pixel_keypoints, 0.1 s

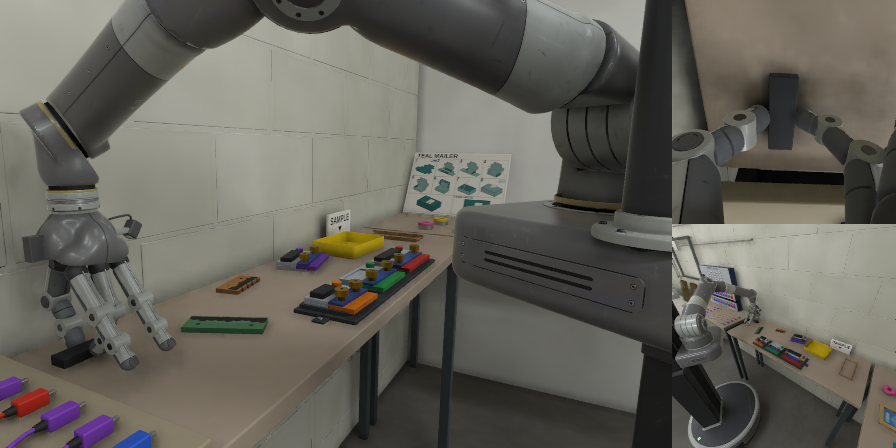R -340 156 618, 1 99 16, 90 6 -43, 23, tips 0 -26 175, 30 115 166, 0 20 177, -30 116 164. Base. Camera 1085, 1 -99 -17

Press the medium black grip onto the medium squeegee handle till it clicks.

R244537499245663494259668504t500504499i500498502m500494498r500496503 B500500500
